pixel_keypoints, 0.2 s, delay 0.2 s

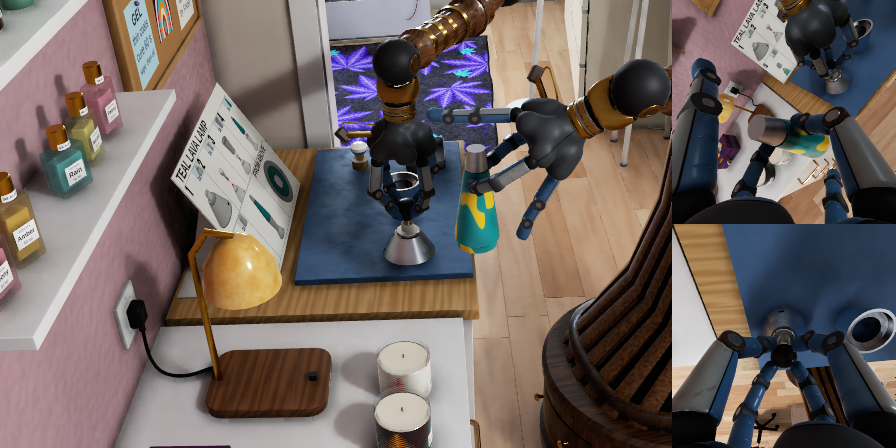R 132 -42 1692, 10 85 52, 82 -37 44, 37, tips 0 -28 179, 29 0 179, -1 29 178, -28 1 179. L 229 -78 1426, -72 40 57, 33 -53 79, 37, tips 0 26 178, 124 0 174, 0 -30 178, -124 0 174. Base. Camera 993, -10 -84 -53

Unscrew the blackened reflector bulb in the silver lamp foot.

R564379500550465510587462490t500494499i506500500m501505500r492499500 L706374500645415496639433504t500478487i505500496m502535479r495500496 B500500500
